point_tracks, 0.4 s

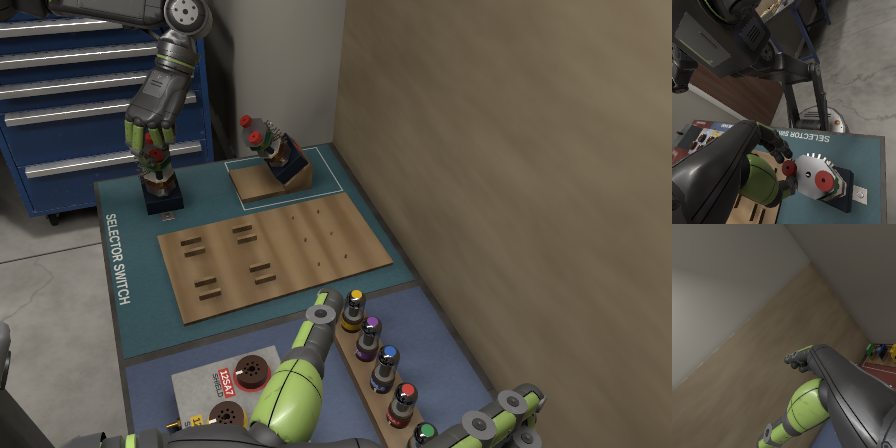R 44 71 291, 54 -43 72, 83 39 -39, 96, tips 15 -12 123, 21 106 124, 4 106 125, -13 107 122, -28 104 102. L -301 -123 898, -9 72 69, 41 -61 68, 25, tips 14 -27 124, 24 -66 125, 6 -67 126, -10 -43 56, -22 -42 51. Base. Camera 684, 9 -72 -69
0: (279.5, 546.5, 0.205)
1: (327.4, 305.7, 0.314)
2: (519.6, 411.1, 0.269)
3: (0.015, -0.012, 0.123)
4: (0.021, 0.106, 0.124)
5: (0.004, 0.106, 0.125)
6: (-0.013, 0.107, 0.122)
7: (-0.028, 0.104, 0.102)
10: (143.2, 84.7, 0.815)
11: (162.9, 142.3, 0.913)
12: (145.7, 156.0, 0.883)
13: (0.014, -0.027, 0.124)
14: (0.024, -0.066, 0.125)
15: (0.006, -0.067, 0.126)
16: (-0.010, -0.043, 0.056)
17: (-0.022, -0.042, 0.051)
base: (0.000, 0.000, 0.000)

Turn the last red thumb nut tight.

0: (277.6, 544.7, 0.205)
1: (326.2, 304.7, 0.314)
2: (518.2, 409.8, 0.269)
10: (142.7, 84.2, 0.815)
11: (151.2, 140.7, 0.913)
12: (156.1, 156.9, 0.883)
13: (0.015, -0.026, 0.124)
14: (0.024, -0.067, 0.125)
15: (0.006, -0.068, 0.126)
16: (-0.009, -0.039, 0.063)
17: (-0.022, -0.040, 0.056)
